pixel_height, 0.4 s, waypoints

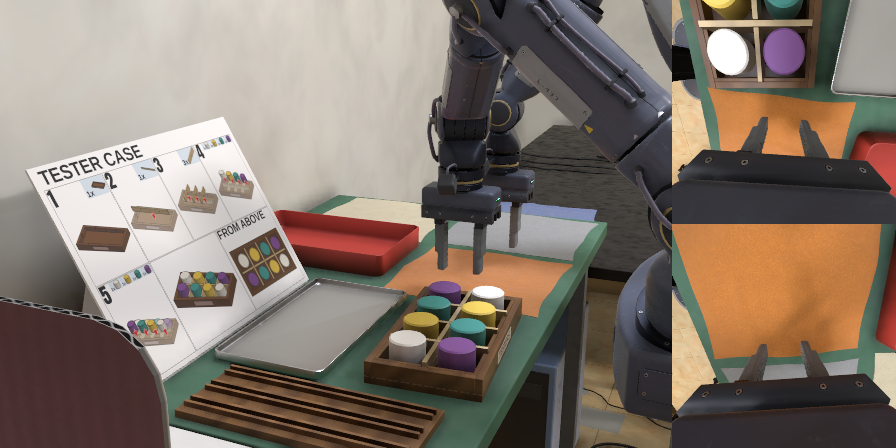R 272 432 1355, 0 100 -1, -89 0 46, 47. L 183 418 1187, 1 100 -1, -89 1 45, 45. Base. Camera 472, -1 28 96, 100 2 0

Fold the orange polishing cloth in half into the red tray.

R495252014500500500500 L460287014500500500500 B500500500
